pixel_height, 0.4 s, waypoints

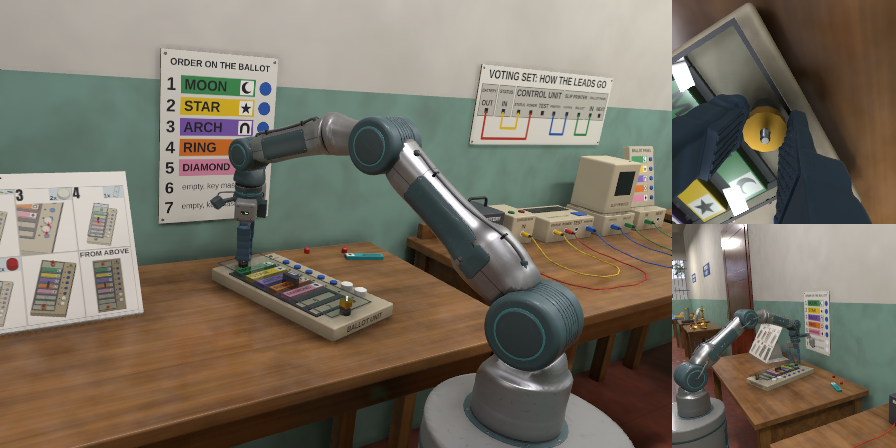R -174 486 1337, -1 100 8, -4 -8 100, 25. Base. Camera 551, 3 28 96, 100 -10 0

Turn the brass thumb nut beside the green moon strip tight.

R245252065500523500475 B500500500
